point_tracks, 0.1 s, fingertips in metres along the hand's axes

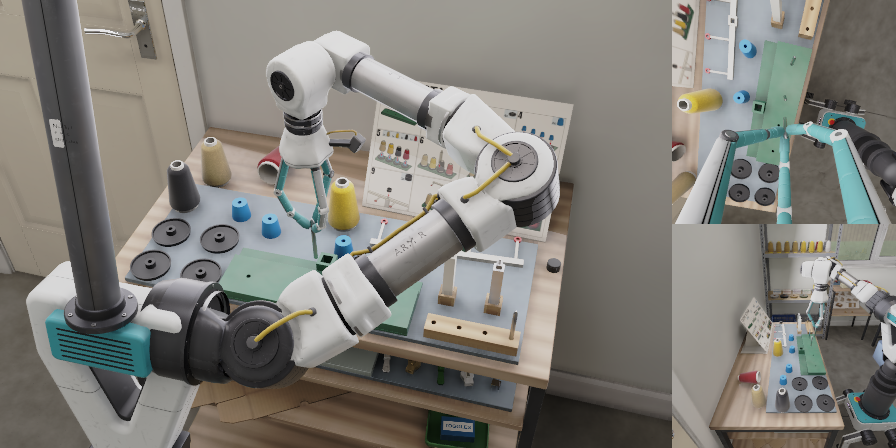R -40 -3 1324, 5 74 67, -57 57 -59, 4, tips 0 -6 199, 9 5 199, -7 5 199. Base. Camera 1103, -4 -74 -68
0: (306.8, 166.4, 1.243)
1: (315.9, 217.5, 1.331)
2: (307.8, 225.4, 1.317)
3 thumb: (0.000, -0.006, 0.199)
4 index: (0.009, 0.005, 0.199)
5 middle: (-0.007, 0.005, 0.199)
base: (0.000, 0.000, 0.000)

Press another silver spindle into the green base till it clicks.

0: (281.3, 176.2, 1.283)
1: (290.6, 225.7, 1.370)
2: (283.7, 232.2, 1.358)
3 thumb: (0.000, -0.001, 0.198)
4 index: (0.004, 0.002, 0.198)
5 middle: (-0.001, 0.001, 0.197)
